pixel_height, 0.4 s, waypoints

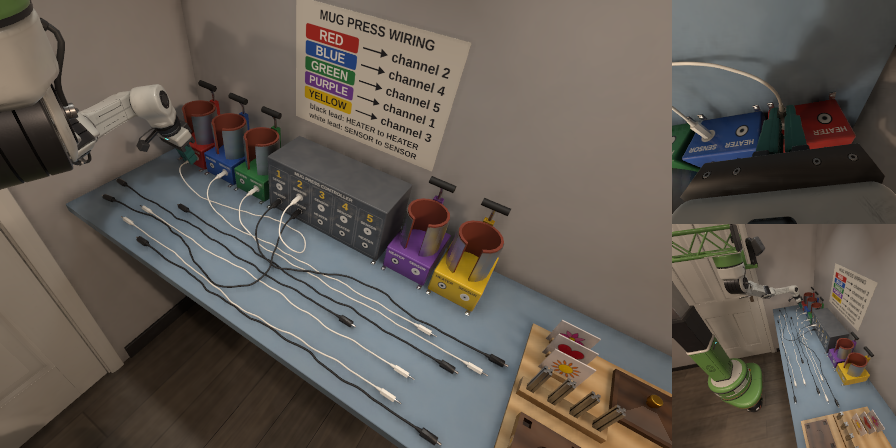R -399 688 984, 18 94 27, -83 0 55, 10. Base. Camera 736, 5 69 72, 100 -8 0

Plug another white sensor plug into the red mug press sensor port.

R190156048501500499490 B500500500
